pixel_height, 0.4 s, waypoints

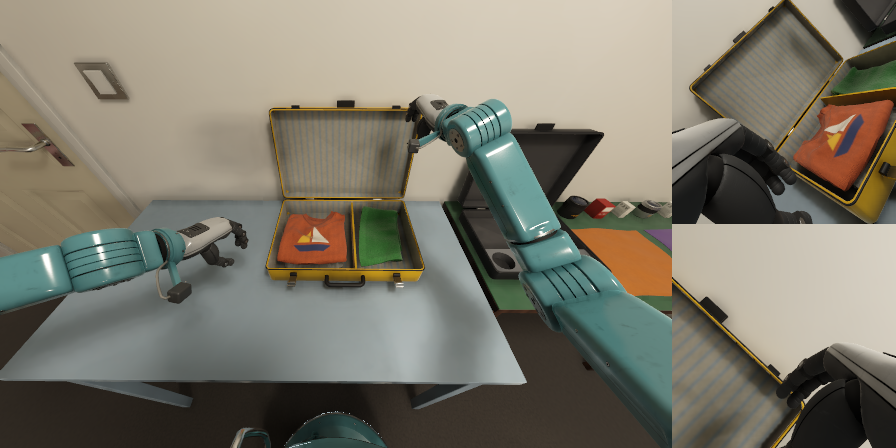R 192 240 557, -6 79 61, -7 -62 78, 56, tips 15 11 124, 21 82 125, 4 82 125. L -225 402 303, 10 97 24, -39 26 -89, 28, tips 15 -25 124, 21 -68 125, 4 -69 125. Base. Head 1 46. Camera 579, 0 72 70, 100 0 0

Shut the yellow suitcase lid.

R404113374504501500499t499500500i500500500m500500500 L234251177500500500501t500500500i500500500 B500500500 E500501
